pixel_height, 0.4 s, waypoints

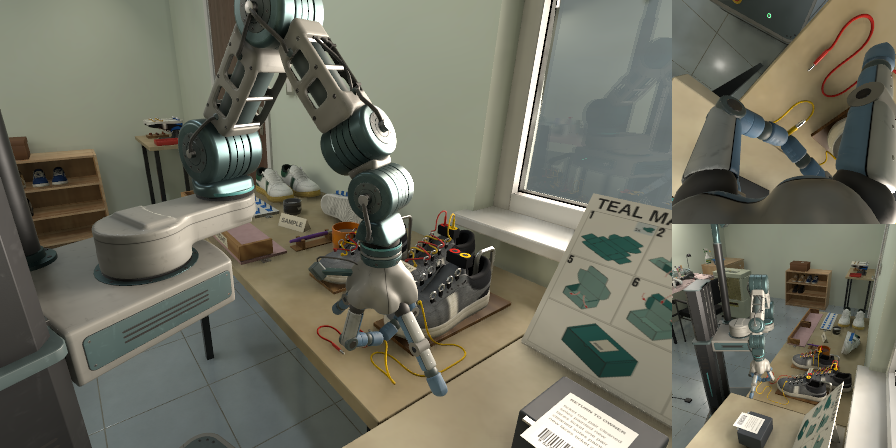R 74 402 506, 4 100 1, 82 -4 57, 0, tips 0 -7 128, 119 0 142, 0 8 128, -119 0 142. Base. Camera 456, 0 35 94, 100 0 0

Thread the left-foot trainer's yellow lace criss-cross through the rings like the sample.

R405296100511513481500t500505495i494500505m500492492r507500506 B500500500
